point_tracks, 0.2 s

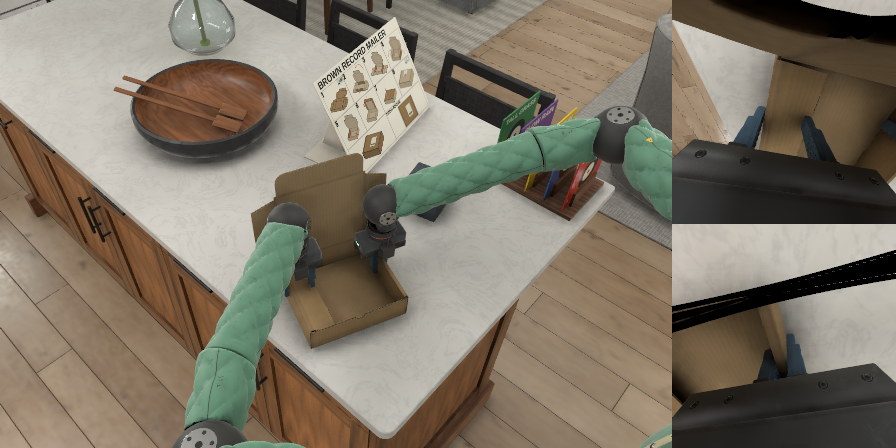R 100 101 1433, 0 68 74, 92 -29 27, 9. L -85 140 1347, 4 67 74, 92 -32 24, 51. Base. Camera 2049, 0 -68 -73
0: (379.7, 231.5, 1.344)
1: (371.4, 266.7, 1.429)
2: (382.2, 263.0, 1.437)
10: (292.4, 251.1, 1.258)
11: (312.2, 279.3, 1.356)
12: (282.8, 290.2, 1.339)
base: (0.000, 0.000, 0.000)

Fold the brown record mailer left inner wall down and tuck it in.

0: (379.3, 231.8, 1.346)
1: (372.9, 266.7, 1.431)
2: (380.4, 264.1, 1.436)
10: (292.7, 251.7, 1.259)
11: (311.8, 280.1, 1.357)
12: (282.7, 290.7, 1.340)
